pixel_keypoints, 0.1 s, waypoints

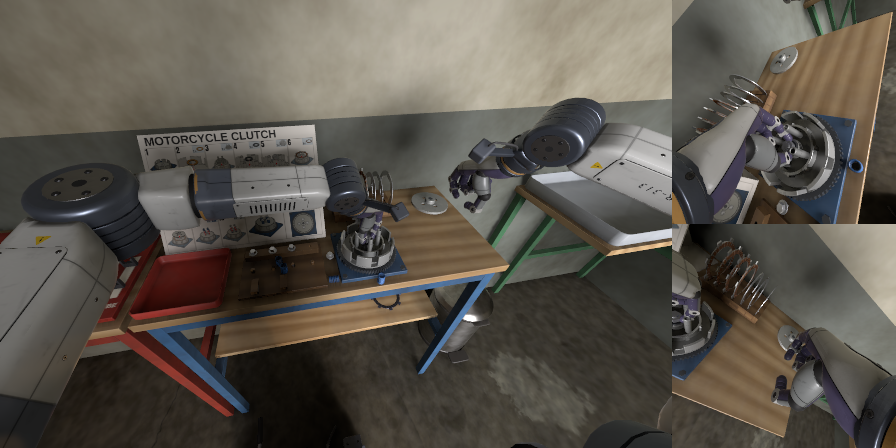R 285 -46 533, 0 76 65, -18 -64 74, 15, tips 17 26 106, 18 68 108, 6 43 74, -9 40 66, -21 39 59. L 80 31 583, 0 76 65, -55 54 -63, 4, tips 8 -33 125, 21 -59 126, 7 -44 70, -10 -41 61, -22 -41 56. Base. Camera 1307, 0 -76 -65

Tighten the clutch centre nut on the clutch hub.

R644394500628476495618461505t500500500i500500500m500500500r500500499l500500500 L536457501528519505532514497t502484498i501514496m500500498r500500500l501500499 B500500500
